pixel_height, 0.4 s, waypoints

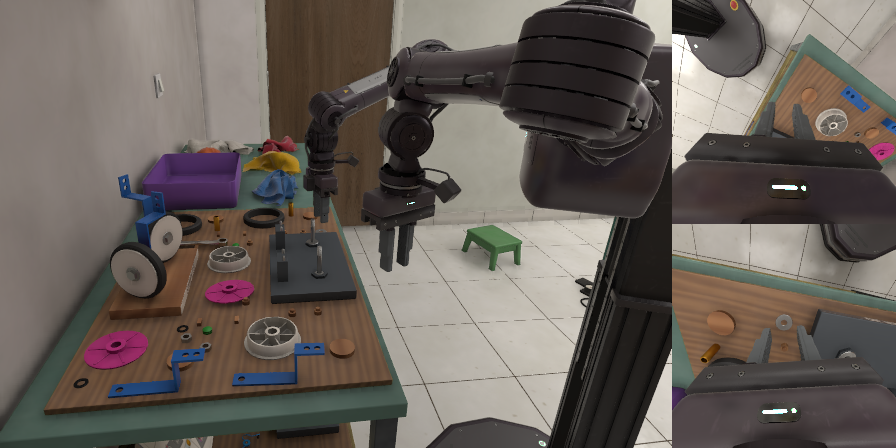R -30 469 1133, 0 100 0, 40 0 -92, 36. L 102 347 654, 0 100 0, -83 0 -56, 24. Base. Camera 531, 1 40 92, 100 -2 0

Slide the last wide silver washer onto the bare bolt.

R320227022
